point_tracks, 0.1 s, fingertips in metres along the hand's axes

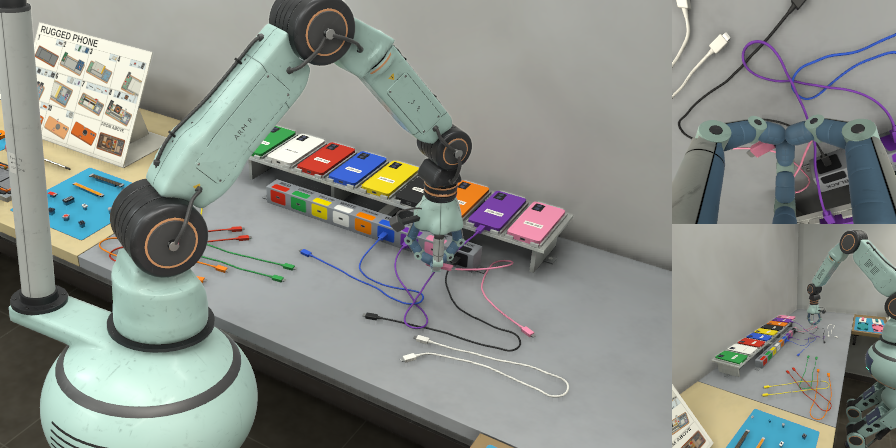R 184 78 1639, -1 87 50, 3 -50 87, 1, tips 0 -7 133, 9 5 130, -7 6 133. Base. Camera 1019, 0 -85 -53
0: (437.8, 208.8, 1.579)
1: (433.8, 268.0, 1.630)
2: (433.1, 261.8, 1.648)
3 thumb: (0.000, -0.007, 0.133)
4 index: (0.009, 0.005, 0.130)
5 middle: (-0.007, 0.006, 0.133)
base: (0.000, 0.000, 0.000)

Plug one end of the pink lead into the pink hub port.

0: (428.6, 197.9, 1.605)
1: (425.9, 256.2, 1.656)
2: (422.1, 250.8, 1.673)
3 thumb: (0.000, -0.004, 0.130)
4 index: (0.008, 0.005, 0.130)
5 middle: (-0.003, 0.001, 0.130)
